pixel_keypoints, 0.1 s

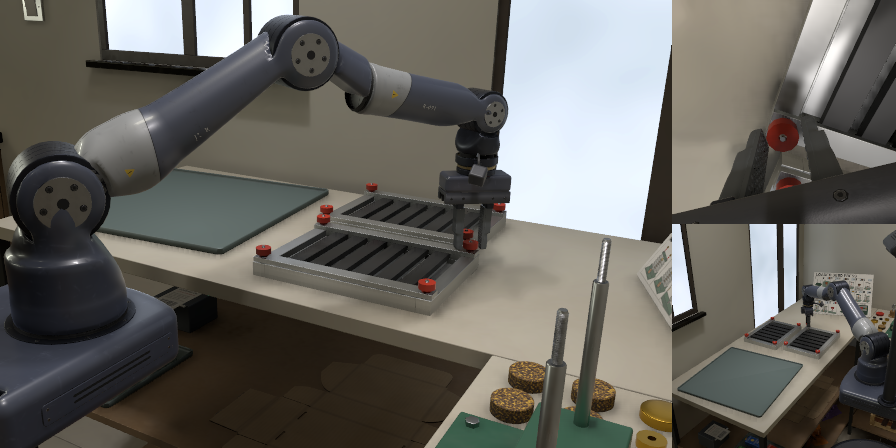R 230 30 1200, -2 95 30, -99 3 -13, 32. Base. Camera 445, 1 -95 -31

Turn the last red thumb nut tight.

R637423500642521509622528491 B500500500
